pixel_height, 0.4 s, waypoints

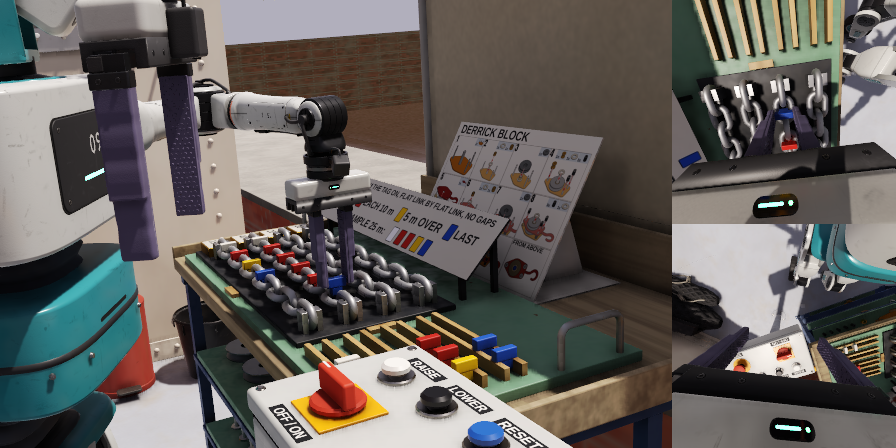R -143 126 572, 0 100 0, 7 0 100, 128. L -30 369 1154, 0 100 0, -91 0 -41, 33. Base. Camera 454, -2 24 97, 100 8 0

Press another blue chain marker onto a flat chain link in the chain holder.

R166219329 L335292059500500500468 B500500500
